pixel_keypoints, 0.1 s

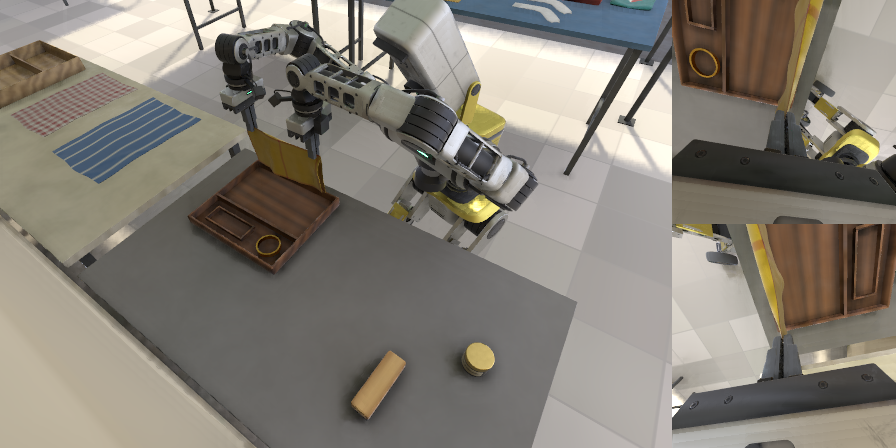R -233 -272 1006, 4 65 76, -58 63 -50, 2. L -57 -180 917, 4 65 76, 58 -64 51, 2. Base. Camera 771, -4 -65 -76

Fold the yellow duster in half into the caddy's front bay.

R405291500417350498414354502 L472329500478390498475395502 B500500500
